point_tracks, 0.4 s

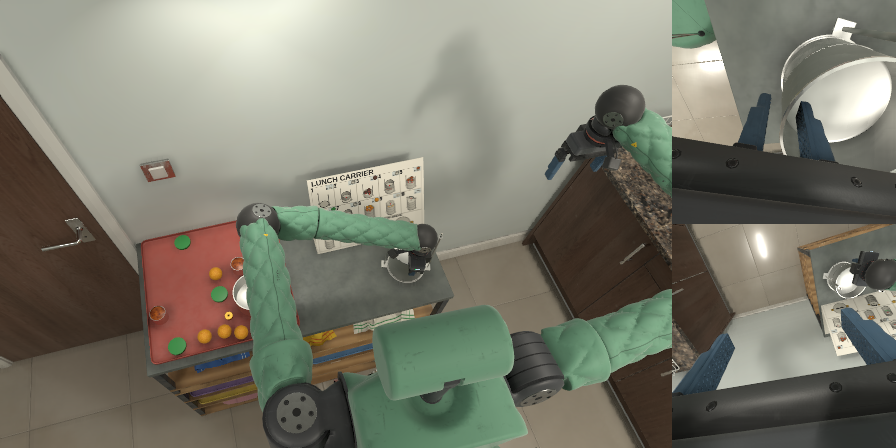R 565 -130 1160, -3 50 86, -97 18 -14, 110. L 257 149 1648, -3 51 86, 6 -86 51, 28. Base. Camera 1611, 3 -51 -86
0: (596.9, 135.4, 1.056)
1: (596.3, 164.1, 1.169)
2: (547.1, 173.2, 1.151)
10: (417.0, 250.7, 1.545)
11: (410.6, 260.5, 1.660)
12: (410.8, 273.2, 1.636)
base: (0.000, 0.000, 0.000)

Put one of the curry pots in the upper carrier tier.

0: (596.8, 135.3, 1.057)
1: (596.3, 164.0, 1.169)
2: (547.1, 173.1, 1.151)
10: (419.5, 243.5, 1.504)
11: (412.7, 254.1, 1.619)
12: (413.0, 267.1, 1.595)
